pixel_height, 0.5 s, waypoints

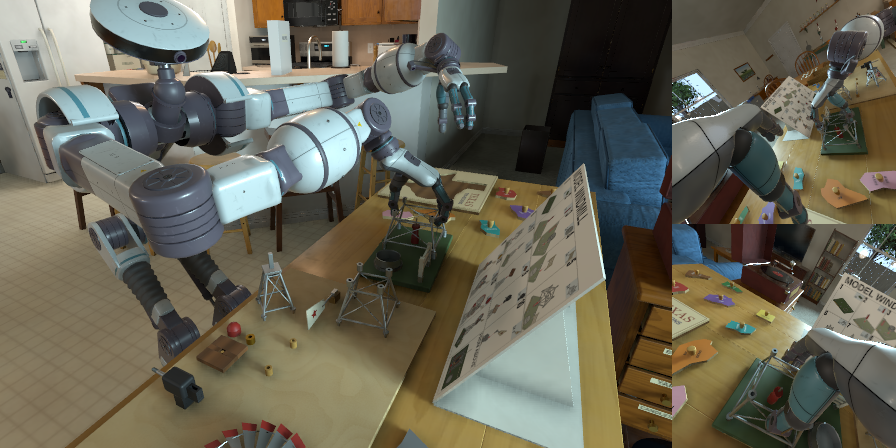R 188 393 864, 5 99 13, 92 1 -40, 90, tips 21 5 153, 33 119 156, 9 112 154. L 319 234 1101, 3 96 -29, -13 29 95, 119, tips 21 14 152, 30 -130 154, 6 -130 154. Camera 491, -1 44 90, 100 2 0

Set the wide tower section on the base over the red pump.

R416212097500500500507t500495500i500504499m500505500 L451124256
